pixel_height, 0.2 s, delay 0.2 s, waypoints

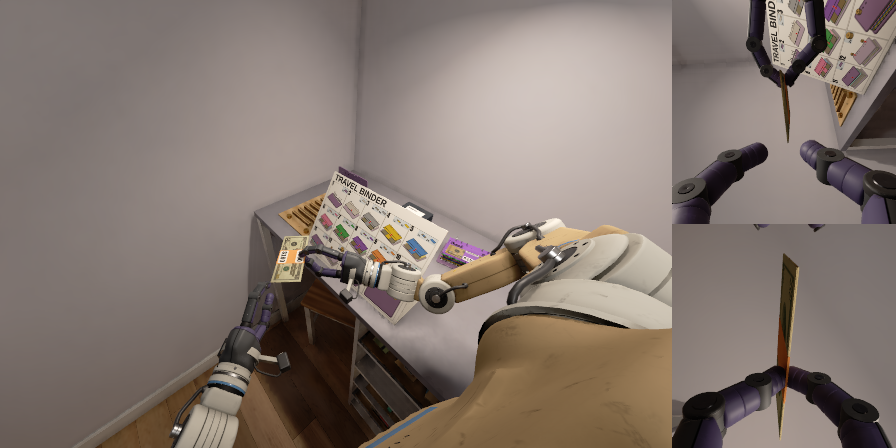R -75 443 420, -96 -4 29, 5 -100 1, 0, tips 0 -5 144, 0 6 146. L -142 439 312, 15 0 99, 0 100 0, 24, tips 0 20 146, 0 -20 146. Base. Head -40 39. Camera 669, 0 63 78, 100 0 0

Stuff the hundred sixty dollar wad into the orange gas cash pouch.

R307258230501513498500t500528481i500458465 L266293230500500500501t500500499i500500500 B499500500 E501500
